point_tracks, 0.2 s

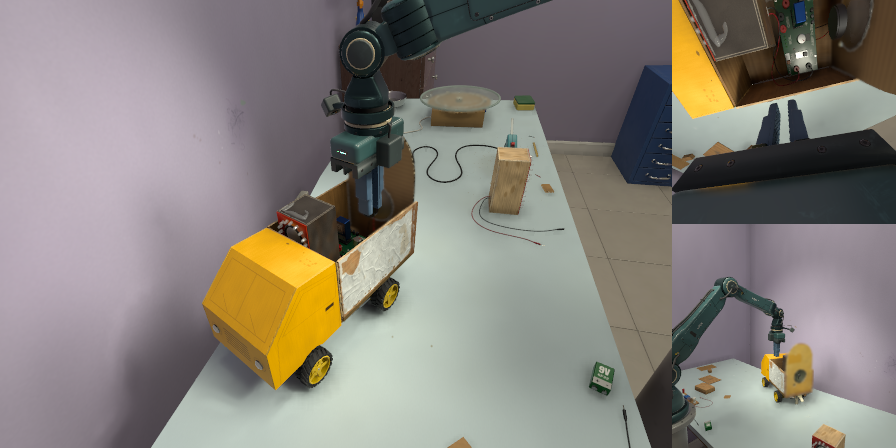R 53 -32 581, 8 81 58, 65 -48 59, 13. Camera 576, -8 -81 -58
0: (367.1, 126.9, 0.512)
1: (362.8, 206.7, 0.572)
2: (375.5, 197.1, 0.591)

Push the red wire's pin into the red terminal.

0: (373.6, 123.7, 0.469)
1: (359.7, 216.9, 0.517)
2: (389.5, 193.9, 0.560)
